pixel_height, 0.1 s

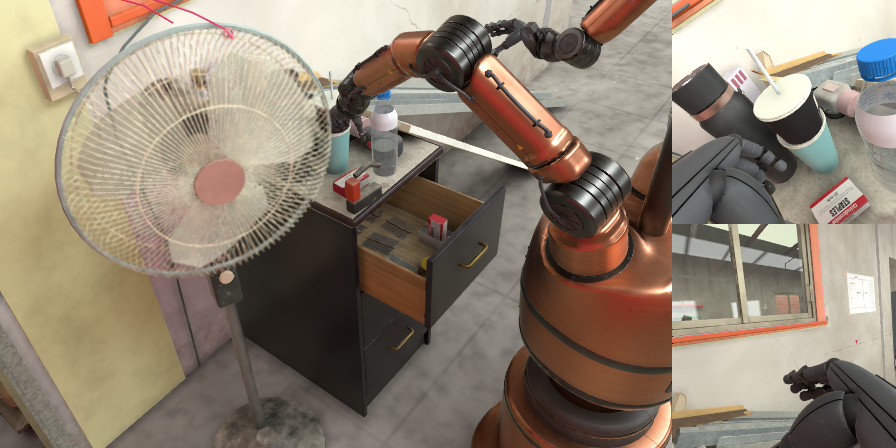R 307 625 1358, -84 45 29, 17 -29 94, 81, tips 13 -10 103, 18 89 104, 3 90 105, -11 90 102. L -16 796 1282, 22 96 16, 70 -4 -71, 42, tips 13 -2 104, 13 -76 105, 5 -37 63, -9 -34 56. Camera 1245, -4 64 76, 100 7 0

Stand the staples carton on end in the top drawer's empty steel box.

R488041620 L346142412488511498499t500500500i500500500m500500500r500500500
